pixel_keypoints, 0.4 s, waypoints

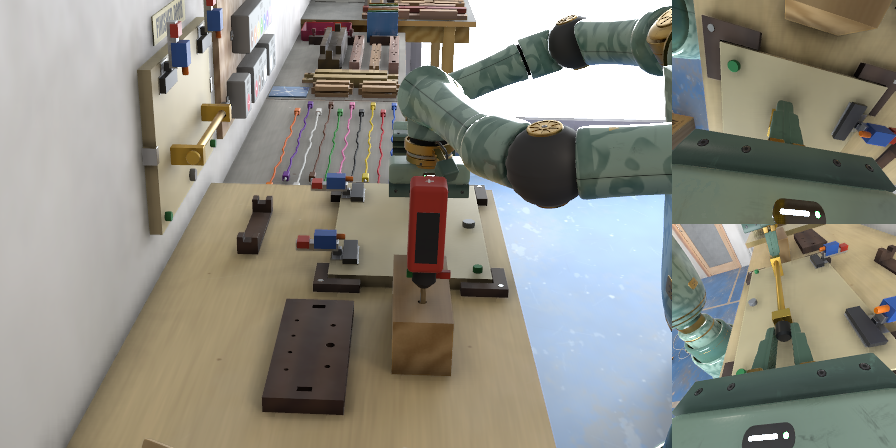R 150 -84 1621, -7 68 -73, -100 -3 6, 20. L 130 23 1369, 0 93 37, -100 -2 5, 0. Base. Camera 593, 0 -92 -38

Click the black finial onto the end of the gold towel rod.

R585366492596431491576430490 L593400508584517509597517509 B500499500
